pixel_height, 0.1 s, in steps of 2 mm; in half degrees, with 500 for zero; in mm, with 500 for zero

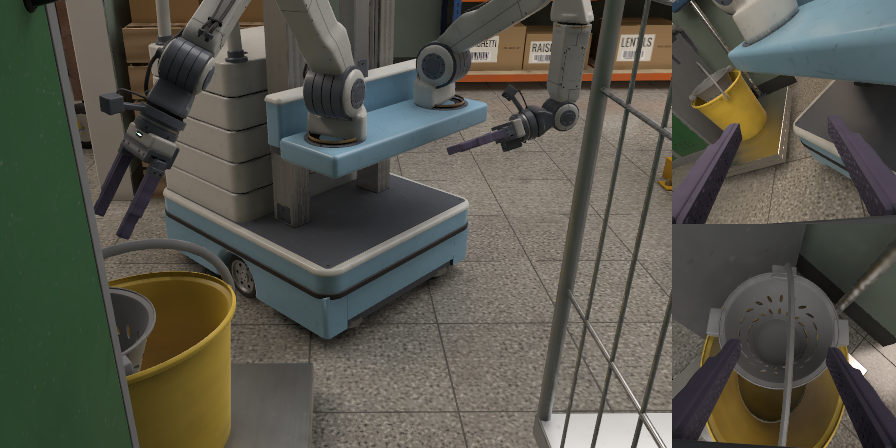R -328 400 845, -46 82 -34, -63 -4 78, 80. L 265 473 1343, -94 24 -23, -12 41 91, 80. Camera 925, 0 44 90, 100 1 0

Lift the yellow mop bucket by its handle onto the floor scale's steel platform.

R111202274500501503500 L458147226
